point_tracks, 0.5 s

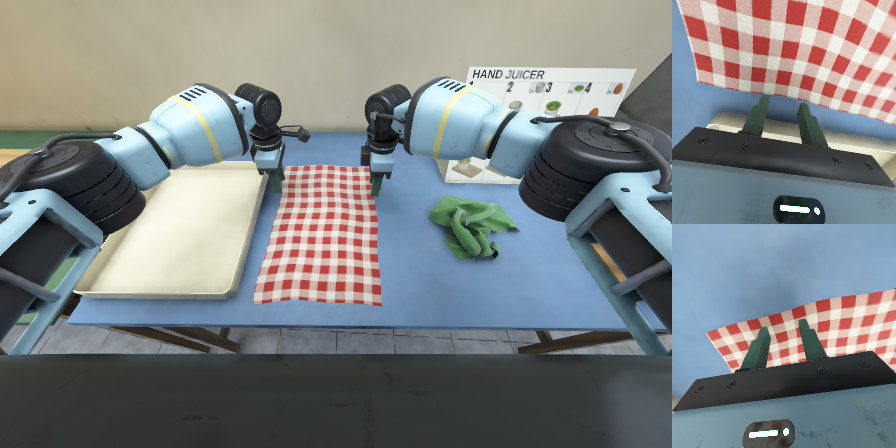R 105 -104 610, 1 60 80, -3 80 -60, 41. L -158 -115 623, 0 60 80, -1 80 -60, 40. Base. Head 0 54. Camera 493, 0 -59 -81
0: (380.2, 146.0, 0.514)
1: (372.6, 177.2, 0.628)
2: (374.2, 192.7, 0.592)
10: (267.8, 143.3, 0.527)
11: (276.5, 189.2, 0.604)
12: (280.0, 174.2, 0.641)
base: (0.000, 0.000, 0.000)
head: (0.001, 0.942)

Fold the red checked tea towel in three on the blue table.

0: (377.1, 145.7, 0.525)
1: (370.1, 176.1, 0.640)
2: (371.5, 191.3, 0.604)
10: (268.3, 143.2, 0.527)
11: (277.0, 188.9, 0.605)
12: (280.5, 173.9, 0.641)
head: (-0.001, 0.941)
